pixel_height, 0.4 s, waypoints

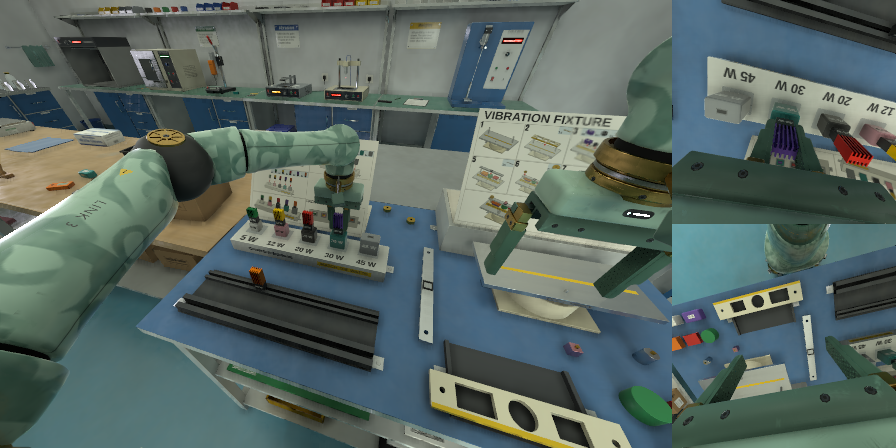R 257 218 172, 0 100 0, -96 0 28, 110. L 7 379 461, 0 100 0, -96 0 27, 25. Base. Camera 456, 0 63 77, 100 0 0

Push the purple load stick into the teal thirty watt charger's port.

R548273238 L338223078500500500526 B500500500
